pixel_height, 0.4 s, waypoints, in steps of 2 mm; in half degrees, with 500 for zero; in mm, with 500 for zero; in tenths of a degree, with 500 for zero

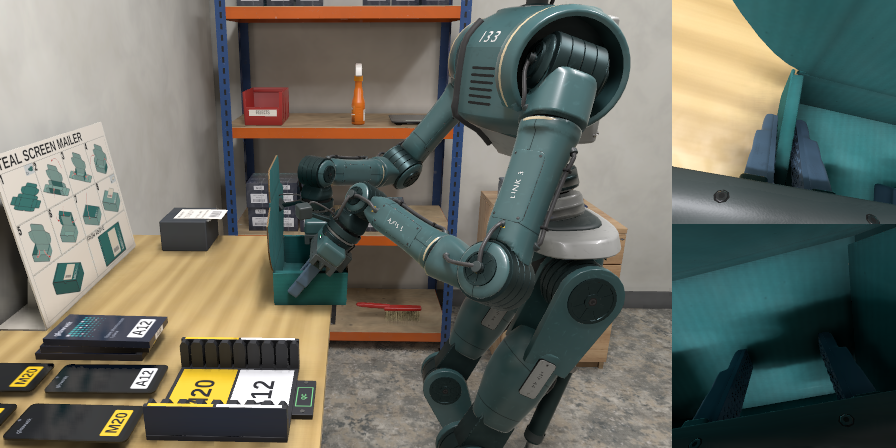R -40 457 1130, -1 100 0, -1 0 100, 60. L -75 436 986, -62 79 0, -1 -1 100, 13. Base. Camera 1252, 0 30 95, 100 0 0

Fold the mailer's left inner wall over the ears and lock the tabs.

R317271392501499499501 L293285409498499500491
